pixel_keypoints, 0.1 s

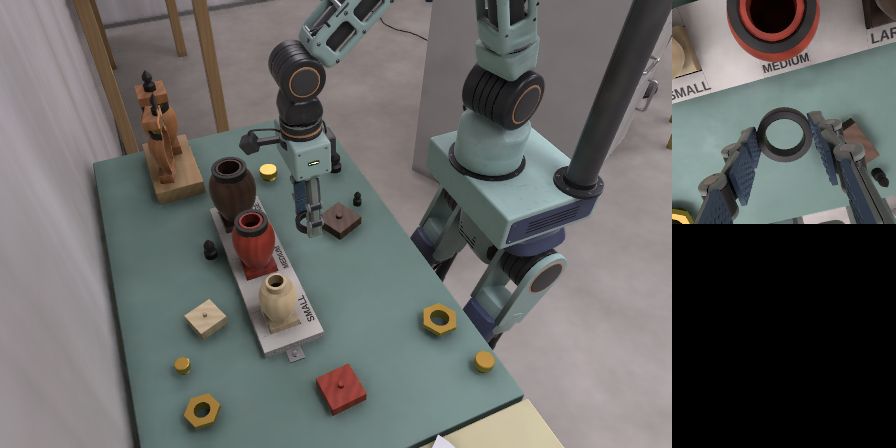R -50 -15 932, 2 70 71, -39 -65 65, 48. Base. Camera 1673, 0 -71 -70

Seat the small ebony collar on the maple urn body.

R457422441468522448456489443
